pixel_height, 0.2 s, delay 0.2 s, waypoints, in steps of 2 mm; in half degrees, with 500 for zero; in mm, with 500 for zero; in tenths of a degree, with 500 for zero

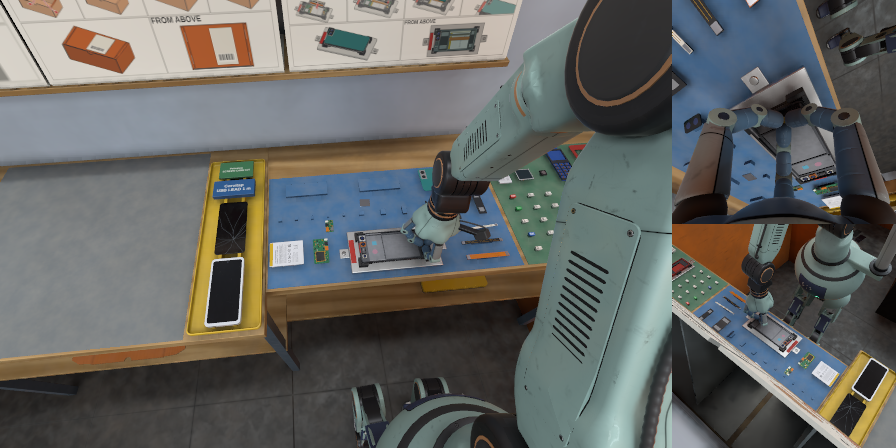R 203 644 342, 0 100 0, -81 0 -59, 4, tips 0 -10 132, 9 5 133, -9 5 133. Base. Camera 1488, 0 85 53, 100 0 0

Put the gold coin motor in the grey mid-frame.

R423245422500501499504t500498500i502501500m498501500 B500500500
